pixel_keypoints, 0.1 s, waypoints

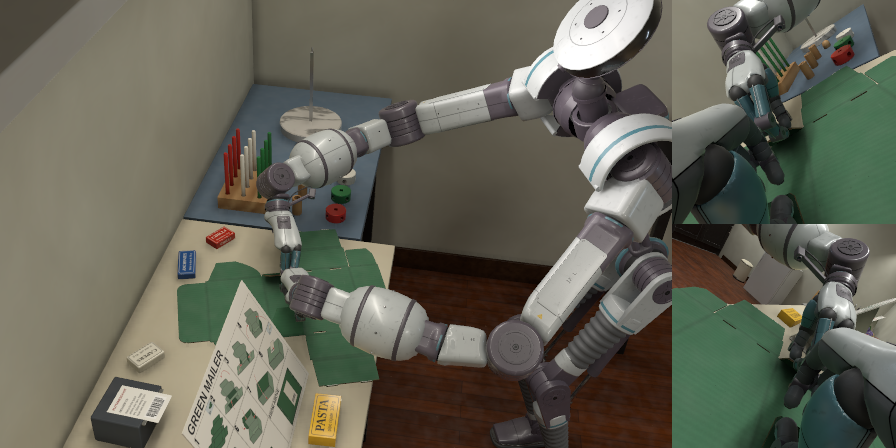R -122 135 2152, -3 93 36, 19 36 -91, 3, tips 25 43 131, 26 79 135, 8 54 93. L -104 205 2059, -16 62 77, 31 77 -56, 5, tips 25 -42 132, 26 -79 135, 8 -54 93. Base. Camera 2243, 3 -80 -60

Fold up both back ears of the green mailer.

R454529507452591507454597504t499494503i499501501m500500500 L465594512459640512455624513t499505502i500500500m499500500 B500500500
